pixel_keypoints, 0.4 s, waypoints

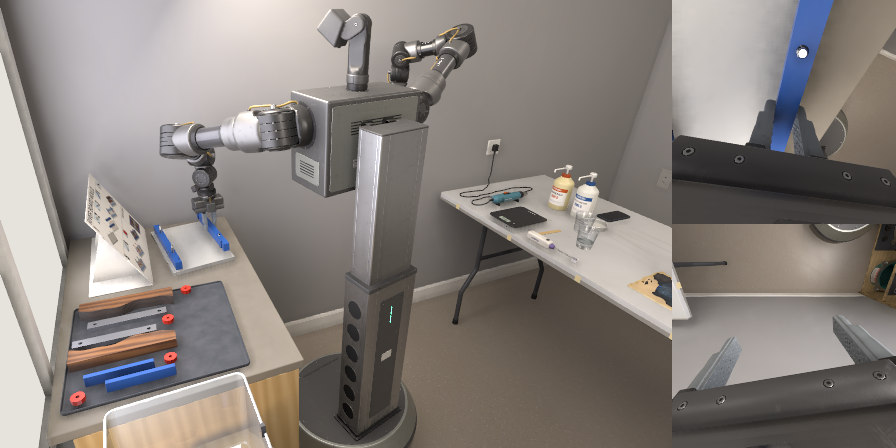R 252 -429 1887, -4 89 45, -78 26 -57, 110. L -492 7 1727, -4 89 45, 84 -22 50, 21. Base. Camera 869, 4 -89 -45

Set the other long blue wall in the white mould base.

R560306500 L371463503377504500372506506 B500500500
